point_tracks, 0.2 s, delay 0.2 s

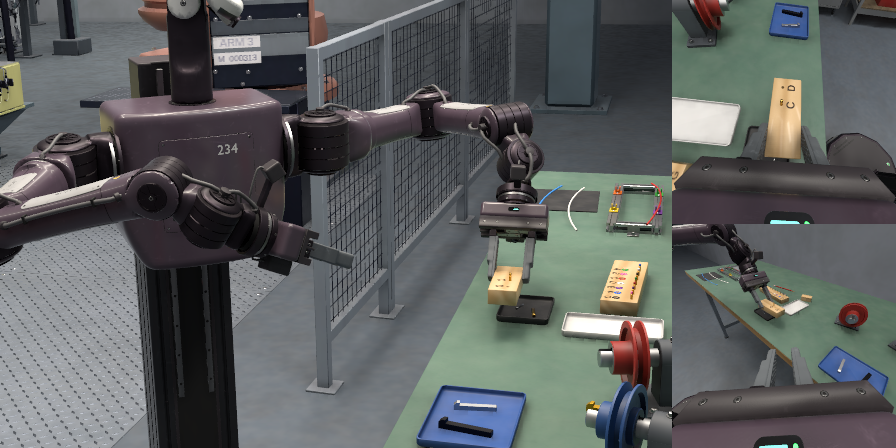R 4 49 1585, 82 27 51, 50 11 -86, 20. L 283 82 1836, -16 90 -41, -97 -5 26, 44. Camera 1526, -3 -96 -28
0: (265.8, 234.7, 1.524)
1: (330.6, 255.5, 1.602)
2: (344.9, 259.3, 1.568)
10: (514.6, 207.5, 1.885)
11: (488.2, 271.6, 1.844)
12: (527.7, 274.1, 1.828)

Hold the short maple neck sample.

0: (321.2, 240.1, 1.549)
1: (378.8, 272.0, 1.625)
2: (392.8, 277.9, 1.590)
10: (493.3, 224.5, 1.808)
11: (466.4, 291.5, 1.767)
12: (500.9, 294.3, 1.751)
